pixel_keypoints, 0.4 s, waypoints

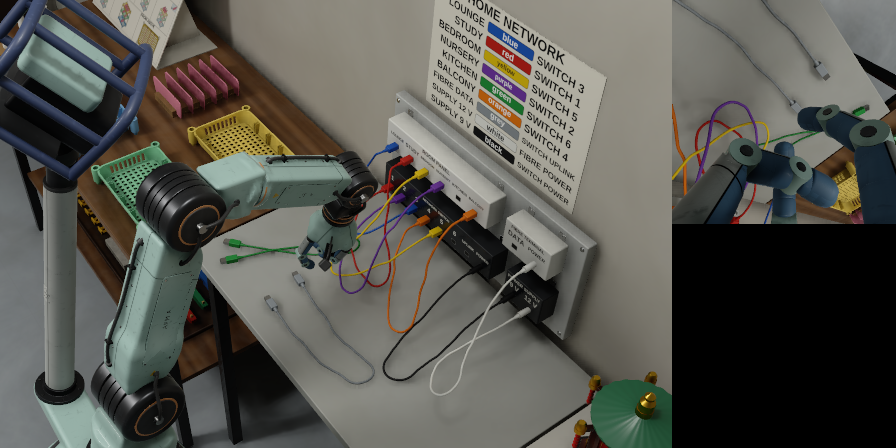R -28 71 1763, -21 58 78, -74 -61 26, 31, tips 0 28 102, 18 10 147, -18 11 147. Base. Camera 1465, 1 -72 -70

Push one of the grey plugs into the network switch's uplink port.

R478534574472581578461544578t500500500i500500500m500500500 B500500500
